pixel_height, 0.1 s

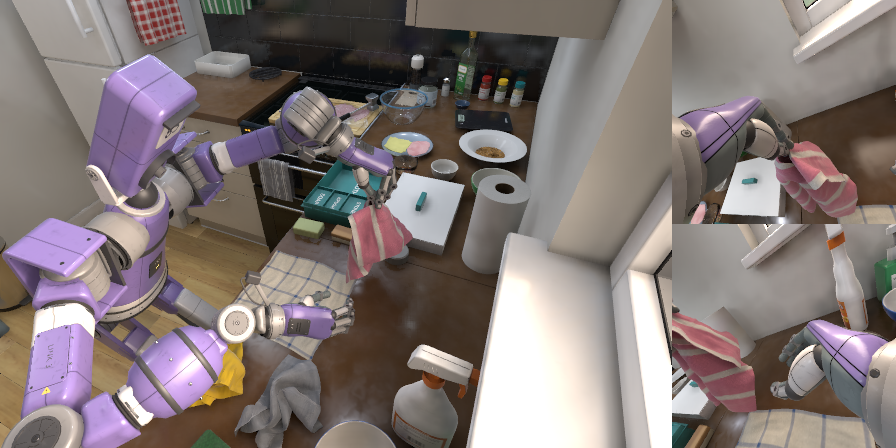R -28 642 490, 45 45 77, 87 0 -50, 36, tips 15 21 124, 21 72 125, 4 72 125, -13 73 122. L 62 478 609, 12 99 -1, -99 12 11, 0, tips 11 -44 124, 22 -49 125, 1 -53 127, -12 -47 122. Base. Camera 754, -3 66 75, 100 5 0

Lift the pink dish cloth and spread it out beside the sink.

R335296112507495496499t500500500i500500500m500500500r500501500 L378195291500500495500t509462478i496524487m505515492r500499500
